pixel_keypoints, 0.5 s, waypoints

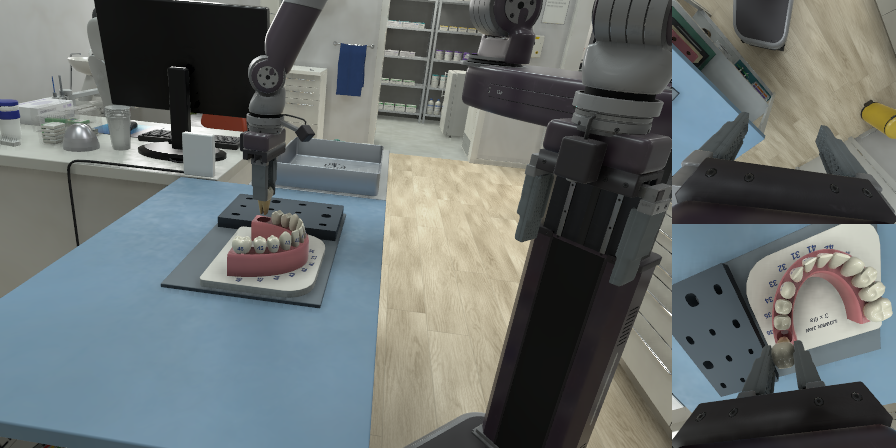R -143 -65 941, -8 92 39, -27 36 -90, 29. L 240 24 479, -8 92 39, 56 36 -75, 94. Base. Camera 439, 8 -92 -39

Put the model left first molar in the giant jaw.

R428390516431472510423480520 L769359500791571500686504500 B500500500
